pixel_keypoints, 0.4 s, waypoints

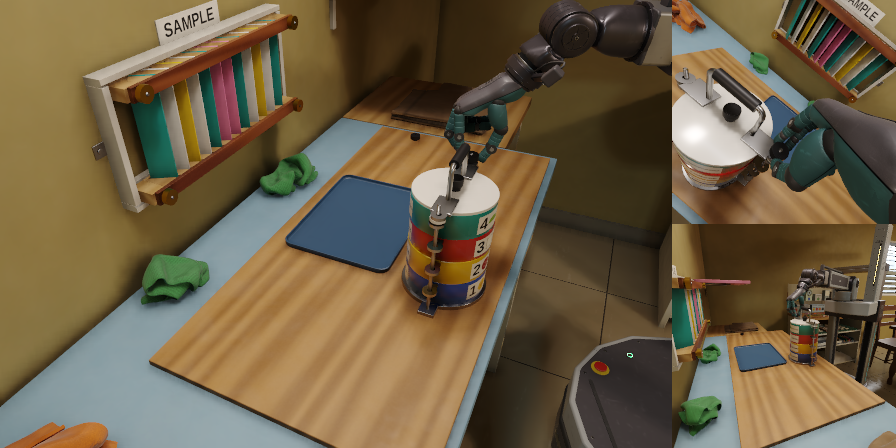R 227 -117 872, -1 89 46, -96 -14 26, 18, tips 14 31 121, 24 64 123, 6 64 121, -8 30 73, -16 30 64. Base. Camera 640, -2 -81 -58

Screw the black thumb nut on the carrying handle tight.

R653289487637398494630389503t504517494i498490497m500494497r500498494l501500496 B500500500
